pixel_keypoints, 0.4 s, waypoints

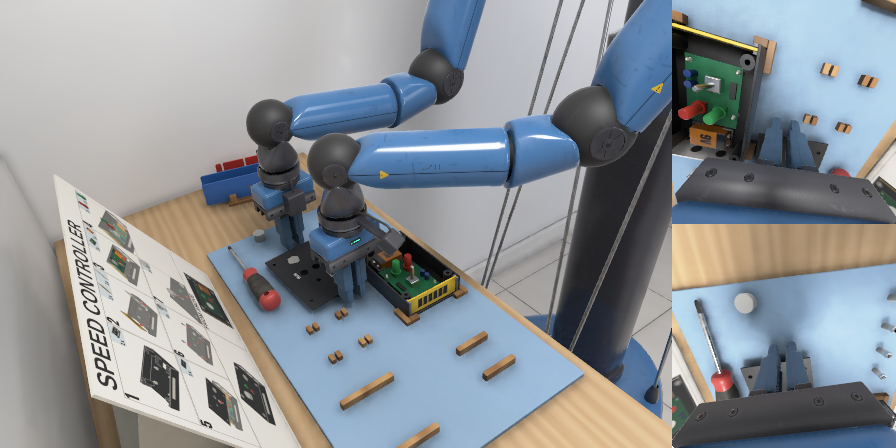R -79 27 908, 10 81 58, 81 -40 42, 12. L 24 102 785, 11 82 57, -81 40 -43, 12. Camera 566, -10 -81 -57

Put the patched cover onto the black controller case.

R449398463452495464468484465 L511459460509567464527553465
